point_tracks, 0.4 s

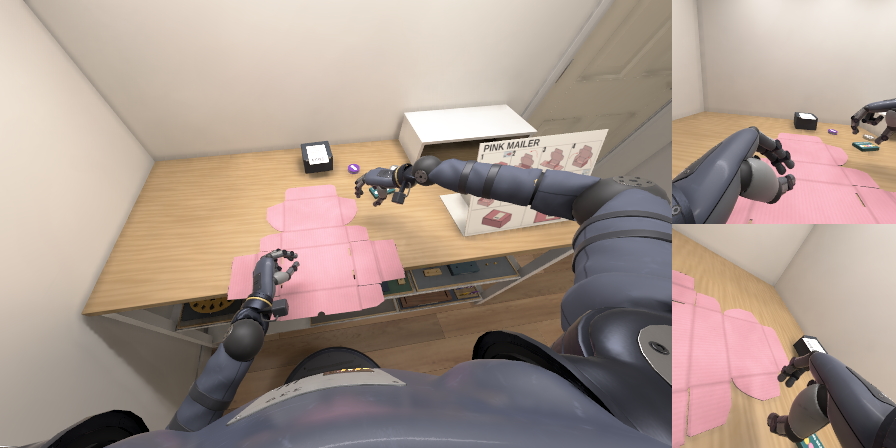R 104 -84 731, -14 49 86, -81 -56 18, 44, tips 15 17 124, 24 77 126, 6 76 125, -10 40 66, -21 39 59. L -115 100 603, 51 -12 85, 49 86 -17, 5, tips 15 -37 124, 24 -57 125, 6 -57 125, -10 -40 66, -22 -39 60. Base. Head -10 55. Camera 1450, 0 -58 -81
0: (378.2, 172.1, 0.627)
1: (375.1, 202.6, 0.725)
2: (358.7, 191.9, 0.737)
3: (0.015, 0.017, 0.124)
4: (0.024, 0.077, 0.126)
5: (0.006, 0.076, 0.125)
6: (-0.010, 0.040, 0.066)
7: (-0.021, 0.039, 0.059)
10: (256.0, 274.3, 0.502)
11: (294.4, 264.4, 0.601)
12: (290.2, 256.2, 0.606)
13: (0.015, -0.037, 0.124)
14: (0.024, -0.057, 0.125)
15: (0.006, -0.057, 0.125)
16: (-0.010, -0.040, 0.066)
17: (-0.022, -0.039, 0.060)
base: (0.000, 0.000, 0.000)
head: (-0.176, 0.951)

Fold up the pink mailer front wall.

0: (378.1, 172.1, 0.628)
1: (375.1, 202.6, 0.725)
2: (358.6, 191.9, 0.737)
10: (256.0, 274.2, 0.502)
11: (294.3, 264.3, 0.602)
12: (290.1, 256.1, 0.606)
15: (0.007, -0.057, 0.125)
16: (-0.010, -0.040, 0.067)
17: (-0.021, -0.039, 0.060)
base: (-0.086, 0.001, -0.037)
